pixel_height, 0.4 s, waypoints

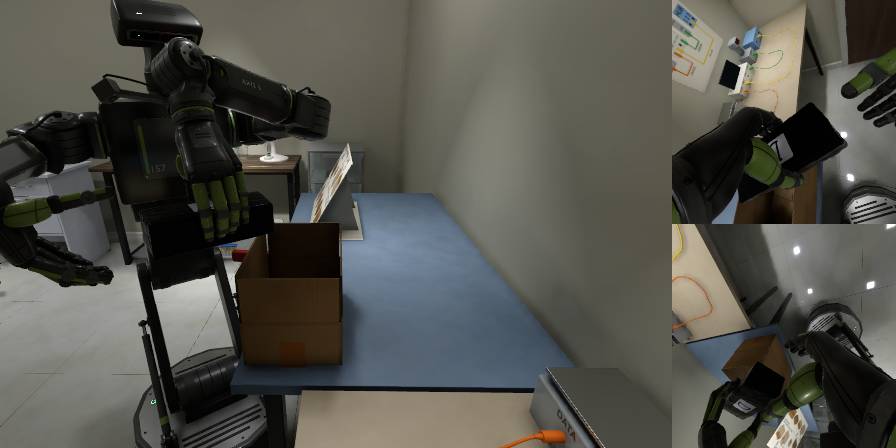R -309 187 429, 83 23 51, -17 97 -15, 96, tips 15 -12 123, 21 105 124, 5 106 125, -13 107 121, -28 104 102. L -200 188 500, -9 98 15, -55 -17 82, 72, tips 16 -2 125, 21 -89 125, 4 -89 125, -12 -88 122, -28 -102 103. Base. Camera 498, 0 37 93, 100 0 0

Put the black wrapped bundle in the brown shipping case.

R102235311t500500500i500500500m500500500r500500500l500500500 L203217311500500500485t501463497i500523498m501513499r500507500 B502469555
